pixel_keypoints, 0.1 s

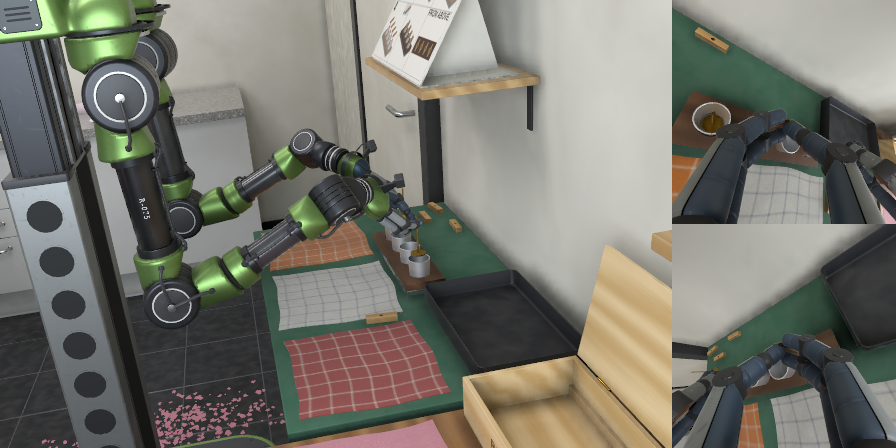R 158 -6 1451, 74 41 53, 5 76 -65, 0, tips 0 -7 145, 12 6 147, -12 4 146. L 134 -55 1578, 81 58 8, 21 -15 -97, 0, tips 0 7 145, 12 -6 147, -12 -4 146. Base. Camera 695, -10 -92 -37

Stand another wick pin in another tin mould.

R534458500574488502575502499t500503499i500495498m500499500 L515416500t500497499i500505498m500500500 B500500500
